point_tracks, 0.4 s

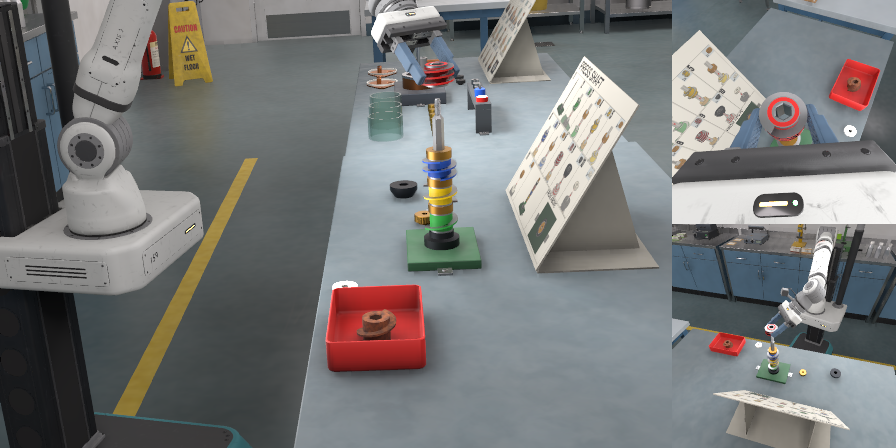R 160 -243 1534, 42 80 -42, -87 22 -45, 55. Camera 1383, -7 -94 -33
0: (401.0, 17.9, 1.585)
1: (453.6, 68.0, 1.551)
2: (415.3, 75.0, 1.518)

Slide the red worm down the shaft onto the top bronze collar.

0: (401.8, 35.0, 1.594)
1: (451.2, 85.6, 1.558)
2: (419.1, 91.8, 1.530)
